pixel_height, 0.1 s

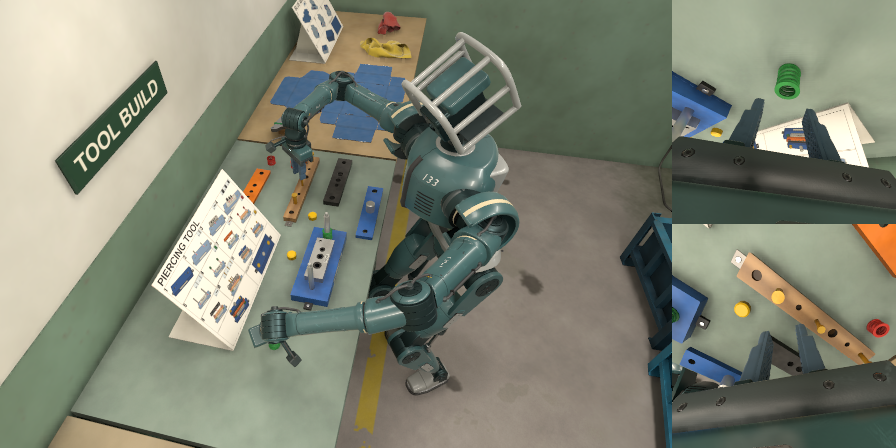R -138 981 1128, -1 100 0, -60 0 80, 29. L -186 1051 581, -19 88 43, -91 0 -42, 47. Base. Camera 1122, -1 74 67, 100 2 0

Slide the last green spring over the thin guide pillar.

R298172140 L271332064 B500500500
